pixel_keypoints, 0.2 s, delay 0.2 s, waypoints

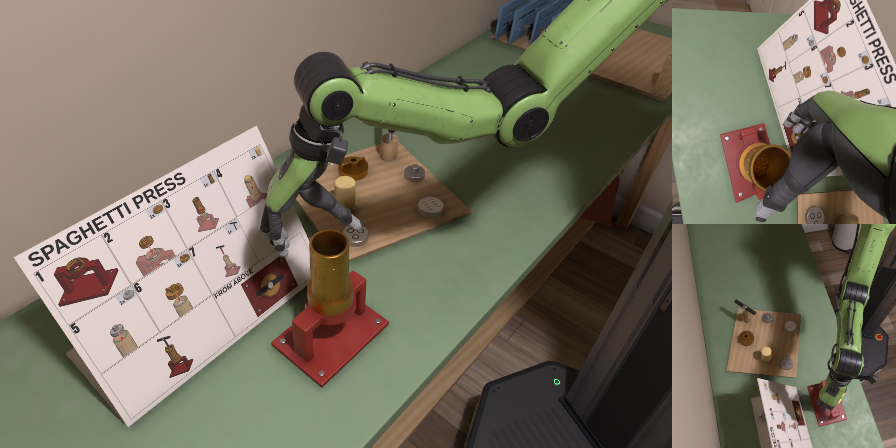R -26 16 795, 41 69 60, -91 30 27, 96, tips 15 -11 123, 21 104 124, 4 104 125, -13 105 122. Base. Camera 796, -1 -73 -68

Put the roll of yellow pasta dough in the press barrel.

R462405464524481504446523462t500500500m500500500r500499500 B500500500
